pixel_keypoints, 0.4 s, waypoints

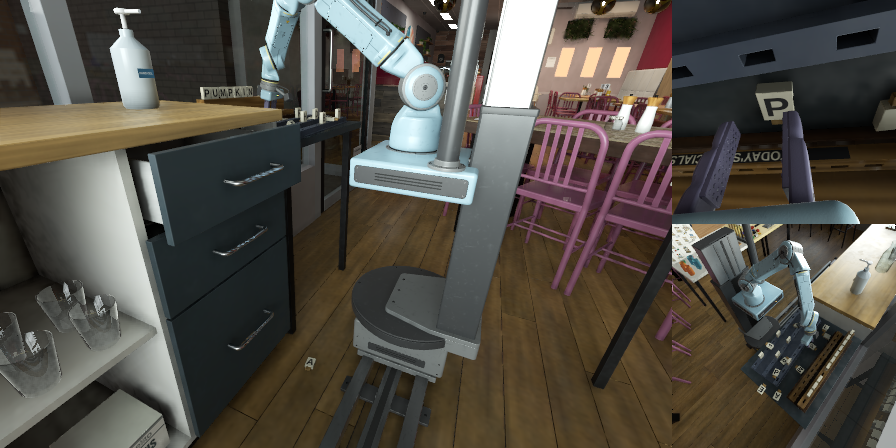R -262 -422 1206, -21 83 52, -33 44 -84, 37. Base. Camera 982, 3 -91 -42

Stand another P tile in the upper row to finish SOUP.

R435290499436339496426341496 B500500500
